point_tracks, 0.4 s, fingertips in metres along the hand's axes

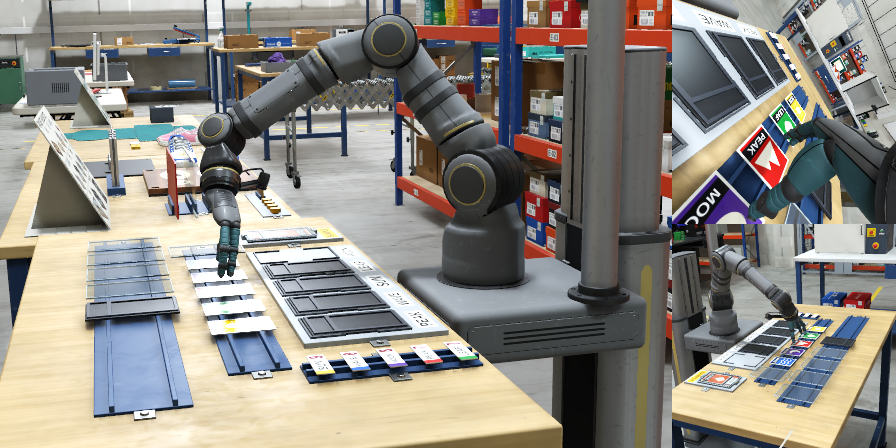R -176 62 1602, -13 98 15, 22 18 -96, 81, tips 12 -11 103, 18 89 104, 3 90 105. Base. Camera 423, -2 -98 -20
0: (231.7, 186.9, 1.583)
1: (219.3, 255.4, 1.650)
2: (226.7, 269.4, 1.553)
3 thumb: (0.012, -0.011, 0.103)
4 index: (0.018, 0.089, 0.104)
5 middle: (0.003, 0.090, 0.105)
base: (0.000, 0.000, 0.000)

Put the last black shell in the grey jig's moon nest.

0: (167.2, 199.3, 1.508)
1: (159.5, 270.9, 1.575)
2: (163.5, 286.3, 1.480)
3 thumb: (0.013, -0.012, 0.103)
4 index: (0.018, 0.090, 0.104)
5 middle: (0.003, 0.089, 0.105)
